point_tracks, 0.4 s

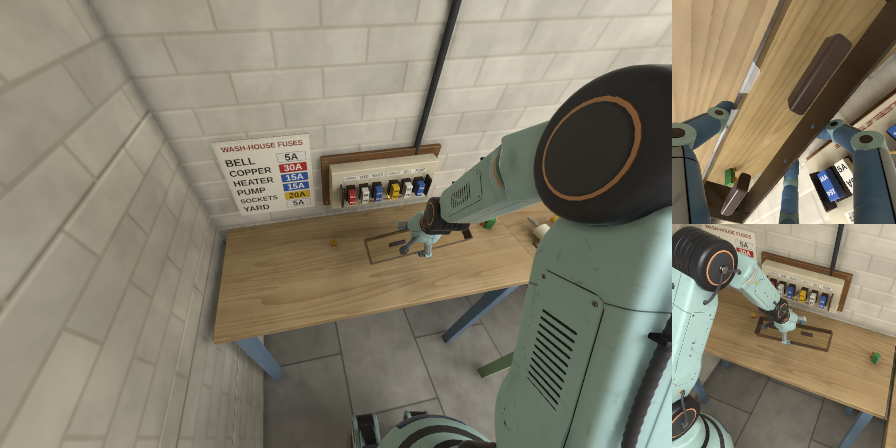R 248 31 756, 5 21 98, -25 -94 21, 77, tips 0 -63 146, 26 27 145, -27 27 145. Base. Head -3 48. Camera 1535, 0 -67 -75
0: (426.3, 225.3, 0.639)
1: (418.8, 247.8, 0.746)
2: (409.0, 218.5, 0.766)
3: (0.000, -0.063, 0.146)
4: (0.026, 0.027, 0.145)
5: (-0.027, 0.027, 0.145)
base: (0.000, 0.000, 0.000)
head: (-0.044, 0.842)

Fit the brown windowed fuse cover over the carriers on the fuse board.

0: (422.2, 230.8, 0.634)
1: (410.6, 236.6, 0.758)
2: (405.6, 212.5, 0.748)
3: (0.000, -0.042, 0.146)
4: (0.026, 0.015, 0.144)
5: (-0.027, 0.016, 0.144)
